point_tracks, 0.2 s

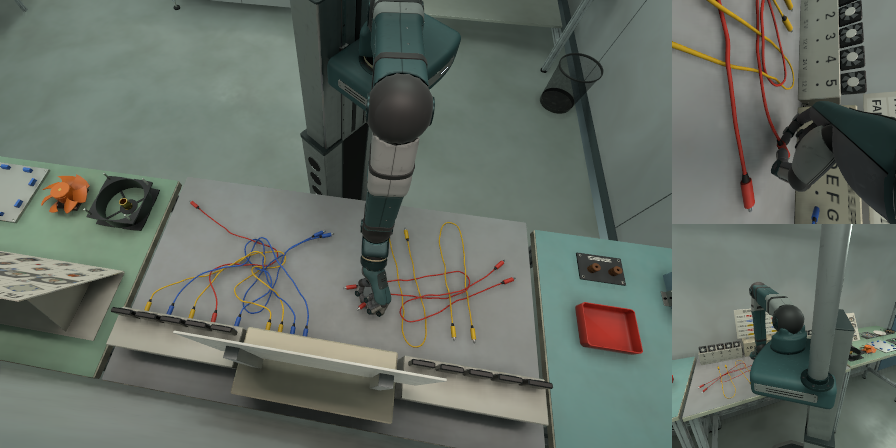R 71 219 923, -47 62 63, 54 77 -35, 1, tips 16 35 106, 20 56 108, 7 45 63. Base. Camera 943, -1 -44 -90
0: (387.2, 282.3, 0.847)
1: (359.6, 301.9, 0.927)
2: (364.0, 308.5, 0.920)
3: (0.016, 0.035, 0.106)
4: (0.020, 0.056, 0.108)
5: (0.007, 0.045, 0.063)
base: (0.000, 0.000, 0.000)

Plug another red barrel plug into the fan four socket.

0: (402.9, 283.2, 0.826)
1: (373.8, 305.8, 0.901)
2: (378.8, 312.0, 0.894)
3: (0.019, 0.043, 0.103)
4: (0.020, 0.048, 0.103)
5: (0.007, 0.045, 0.062)
